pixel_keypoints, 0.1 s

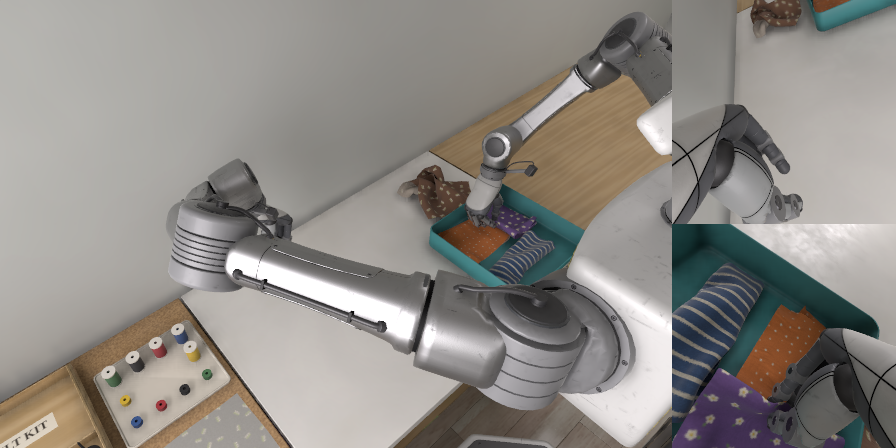R 417 -3 1335, 39 53 75, -71 70 -12, 0, tips 16 36 133, 25 50 134, 5 50 135, -11 51 131. L -135 74 1116, -5 91 42, -51 34 -79, 14, tips 15 -29 134, 16 -72 136, 7 -47 80, -11 -44 71. Base. Camera 1783, -5 -71 -70

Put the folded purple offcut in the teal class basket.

Rt500504499i500508501m501510500r500508500 L440475500436551503443544498t500501500i500500500m500500500r500500500 B500500500
